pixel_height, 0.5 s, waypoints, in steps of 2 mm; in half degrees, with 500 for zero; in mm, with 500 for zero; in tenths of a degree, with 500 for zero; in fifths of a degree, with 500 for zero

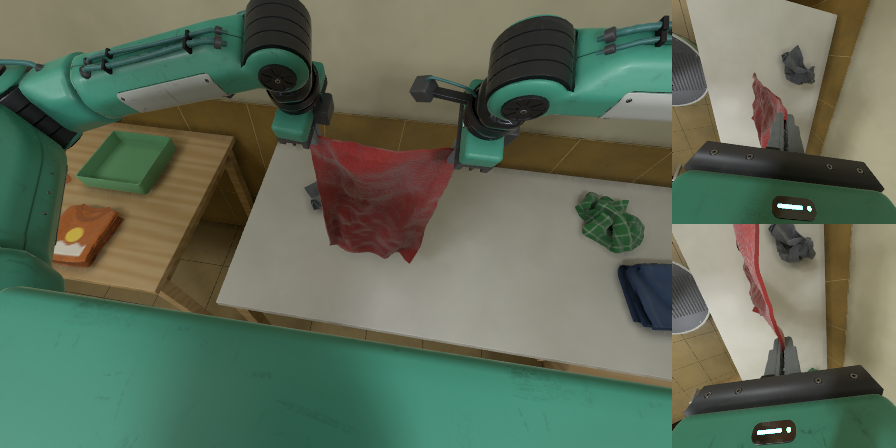R 202 356 364, 6 92 39, 15 -40 91, 3. L -41 355 410, 10 92 38, 25 -39 89, 3. Base. Head 9 57. Camera 1690, 0 84 54, 100 0 0

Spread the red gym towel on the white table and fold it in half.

R455154667500500500501 L312134667500500500501 B398407496 E499500
